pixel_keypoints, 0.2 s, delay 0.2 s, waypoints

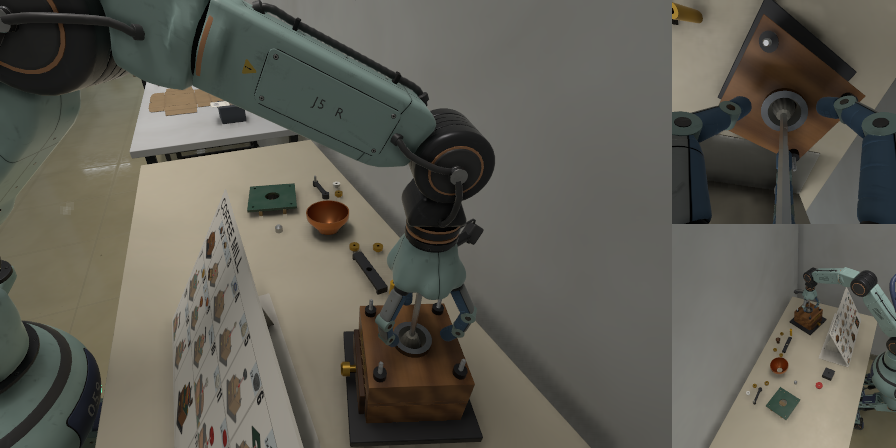R 112 137 482, 2 82 58, 11 57 -81, 70, tips 0 -43 146, 37 22 146, -37 22 146. Base. Camera 1303, -1 -82 -57

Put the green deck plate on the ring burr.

R575476528548530573590648460t500461499i537520498m463521498 B500500500
